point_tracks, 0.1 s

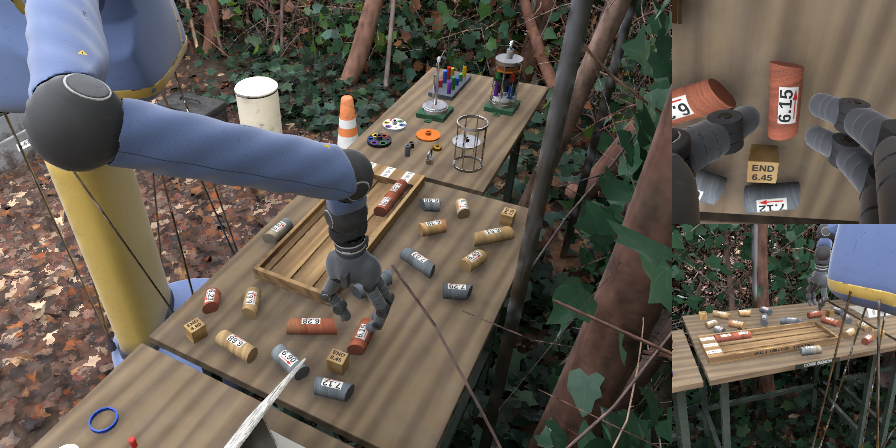R 48 192 1190, 11 81 58, 92 13 -37, 39, tips 0 -32 176, 15 30 178, -15 30 178. Base. Camera 953, -4 -79 -61
0: (352.8, 271.4, 1.120)
1: (345.1, 312.3, 1.200)
2: (371.7, 317.8, 1.179)
3: (0.000, -0.032, 0.176)
4: (0.015, 0.030, 0.178)
5: (-0.015, 0.030, 0.178)
base: (0.000, 0.000, 0.000)

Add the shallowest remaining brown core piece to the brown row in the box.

0: (354.4, 274.5, 1.123)
1: (346.9, 315.4, 1.203)
2: (373.4, 320.7, 1.181)
3: (0.000, -0.031, 0.176)
